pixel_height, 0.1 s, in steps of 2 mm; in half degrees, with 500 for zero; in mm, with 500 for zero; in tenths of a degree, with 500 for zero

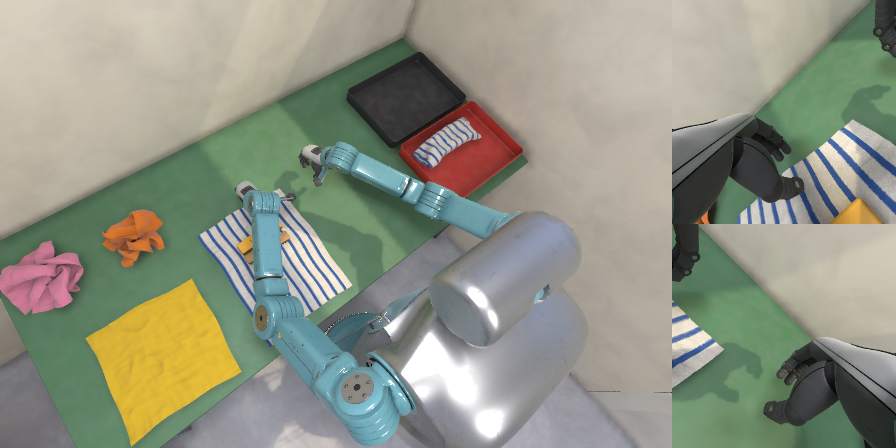R 56 1071 649, 0 100 0, -62 0 78, 36, tips 15 21 125, 21 72 125, 4 73 125. L -122 1072 512, 0 100 0, 62 0 -78, 37, tips 15 -21 124, 21 -73 125, 4 -73 125. Base. Camera 1939, 12 91 39, 99 -13 0

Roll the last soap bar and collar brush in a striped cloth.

R310169434500500500501t500500500i500500500m500501500 L250204433500500500499t500500500i500500500m500500500 B500555502
